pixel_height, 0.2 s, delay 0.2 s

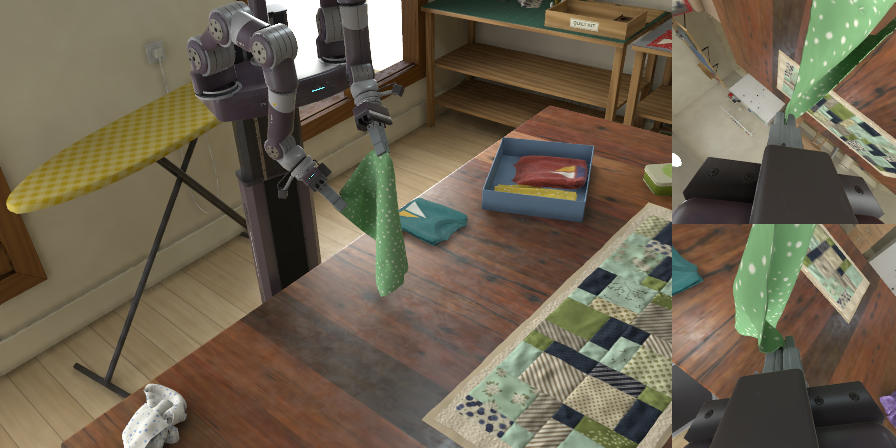R -68 946 1476, 66 68 -33, 7 -49 -87, 5. L 49 803 1494, 19 61 -77, 61 54 58, 2. Base. Camera 1214, -5 56 83, 100 9 0

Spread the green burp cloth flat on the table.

R334200287489513512495 L383149410508490513498 B500500500
